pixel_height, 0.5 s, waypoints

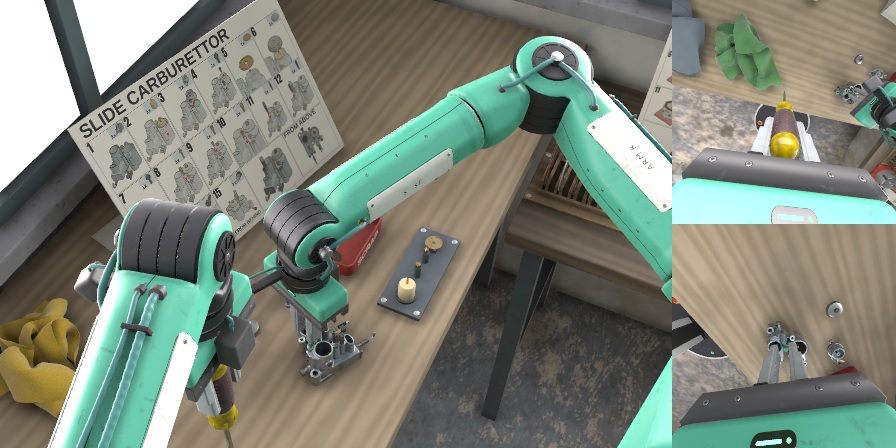R -45 955 633, 0 100 0, -68 -1 73, 14. L -119 721 410, 5 100 -2, 41 0 91, 31. Base. Camera 1053, -1 76 65, 100 1 0

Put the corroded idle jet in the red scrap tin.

R309339068500501500500 L218386333500500500469 B500500500
